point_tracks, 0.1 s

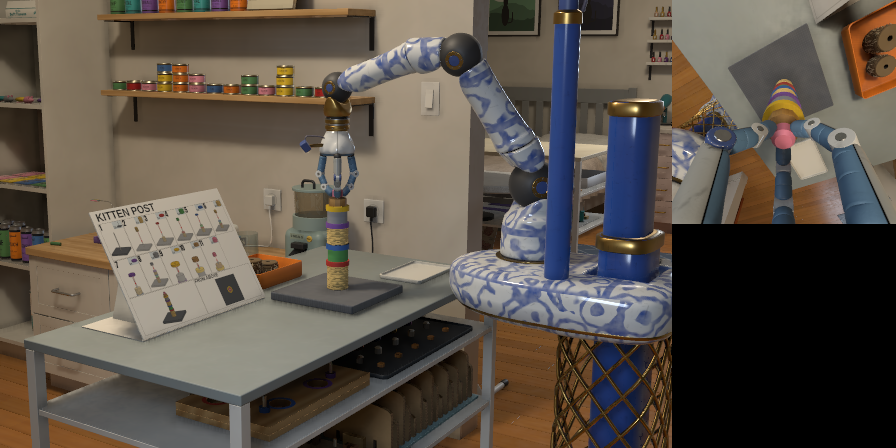R 3 -81 2287, 0 98 18, -2 -18 98, 19, tips 0 -18 146, 14 8 146, -16 9 146. Base. Camera 620, 0 -98 -19
0: (336.2, 141.1, 2.265)
1: (336.3, 191.3, 2.268)
2: (336.1, 188.9, 2.306)
3: (0.000, -0.018, 0.146)
4: (0.014, 0.008, 0.146)
5: (-0.016, 0.009, 0.146)
base: (0.000, 0.000, 0.000)

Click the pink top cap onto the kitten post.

0: (336.1, 141.1, 2.265)
1: (336.1, 190.8, 2.275)
2: (336.0, 189.4, 2.298)
3: (-0.001, -0.001, 0.137)
4: (-0.005, -0.002, 0.134)
5: (0.005, -0.004, 0.132)
